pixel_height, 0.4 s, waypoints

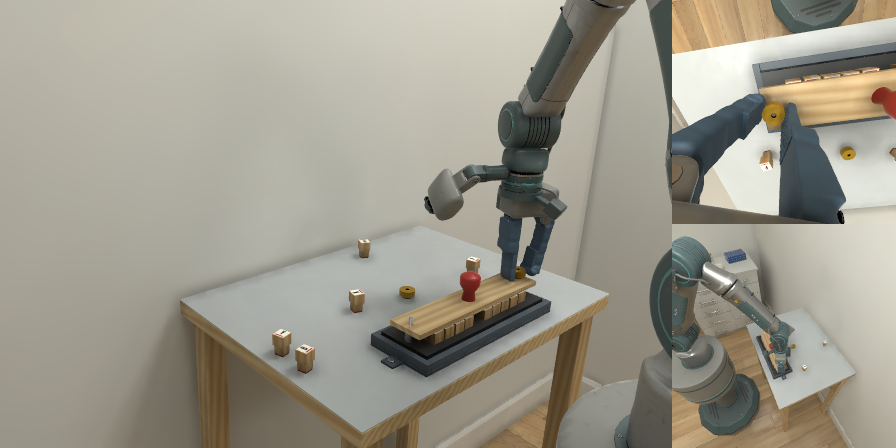R 304 432 985, 0 100 -1, -96 0 -28, 25. Camera 494, 1 34 94, 100 -2 0

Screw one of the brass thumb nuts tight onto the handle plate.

R510268062501609499475
